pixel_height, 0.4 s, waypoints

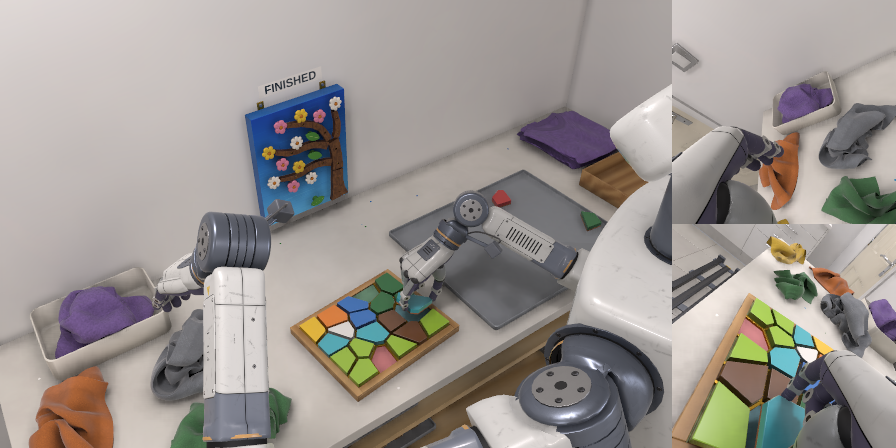R 128 973 924, -11 99 -6, -87 -12 -48, 36, tips 16 12 124, 15 81 125, 6 45 62, -10 43 56, -22 42 51. L -213 670 626, 0 100 0, 79 0 -61, 96, tips 15 12 123, 21 -106 124, 4 -106 125, -12 -107 122, -28 -104 102. Base. Camera 1028, -3 63 77, 100 5 0

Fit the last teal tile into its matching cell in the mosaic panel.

R417305039500497500485t500512499i501488499r500499500l500500500 L208312358 B500500500
